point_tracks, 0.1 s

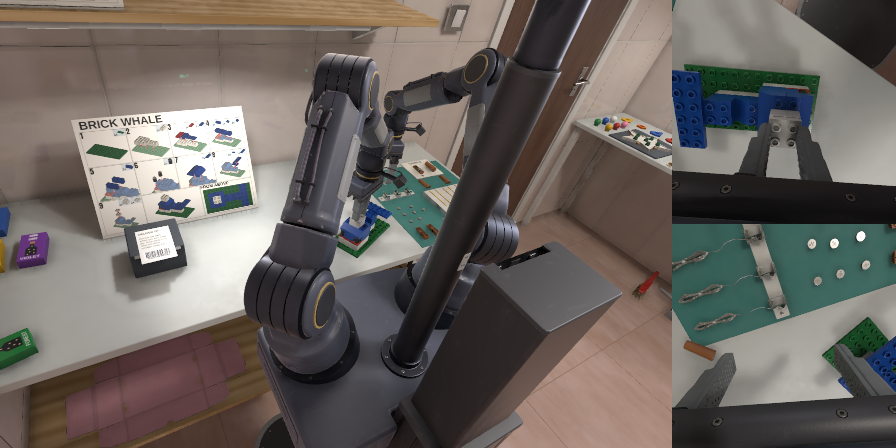R 149 -171 1231, -13 76 64, 25 65 -72, 97. L 64 -30 1063, -14 76 63, -57 46 -68, 25. Base. Camera 1551, 13 -76 -63
0: (390.3, 134.9, 1.155)
1: (375.9, 159.4, 1.273)
2: (388.4, 179.6, 1.189)
10: (366.6, 175.3, 0.987)
11: (354.1, 215.7, 1.048)
12: (362.7, 208.5, 1.078)
base: (0.000, 0.000, 0.000)

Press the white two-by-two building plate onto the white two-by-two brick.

0: (390.3, 135.0, 1.155)
1: (375.9, 159.4, 1.274)
2: (388.4, 179.6, 1.189)
10: (365.7, 178.8, 0.993)
11: (354.6, 217.7, 1.058)
12: (360.7, 212.6, 1.079)
